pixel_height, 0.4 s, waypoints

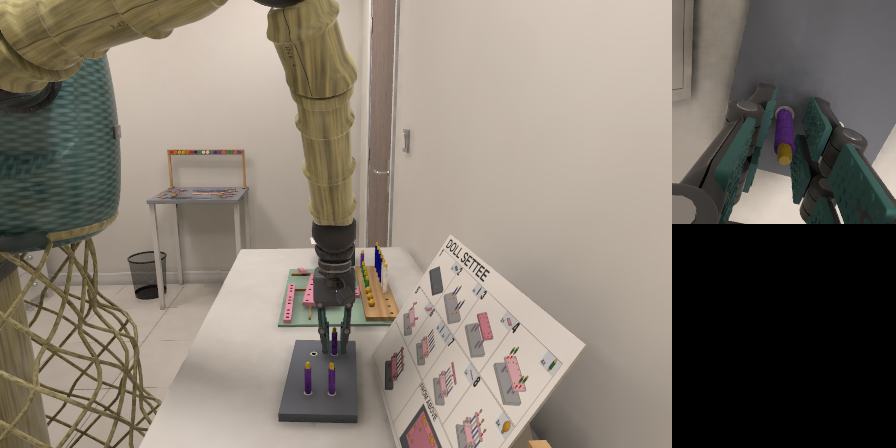R -1 445 798, 0 100 0, -100 0 2, 22. Base. Camera 493, 0 25 97, 100 0 0

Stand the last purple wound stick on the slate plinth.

R334315098500500500500 B500500500
